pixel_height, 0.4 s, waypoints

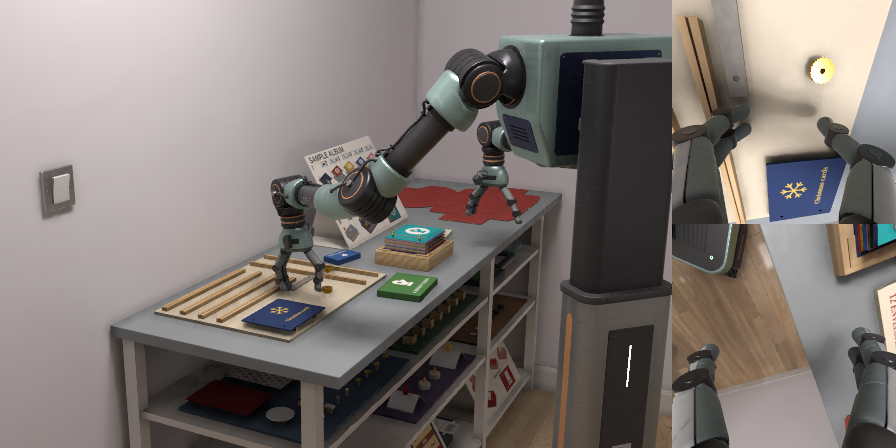R 444 623 2367, 5 100 1, -70 3 72, 126, tips 0 -81 142, 12 80 143, -12 80 143. L -86 702 2005, 12 99 -6, 86 -13 -49, 74, tips 0 46 146, 12 -45 147, -12 -45 147. Base. Camera 741, 0 26 96, 100 0 0

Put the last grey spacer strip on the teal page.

R493214118t500500501i500500500m500500500 L305271052504500507467t500484484i500520484m500519484 B500500500
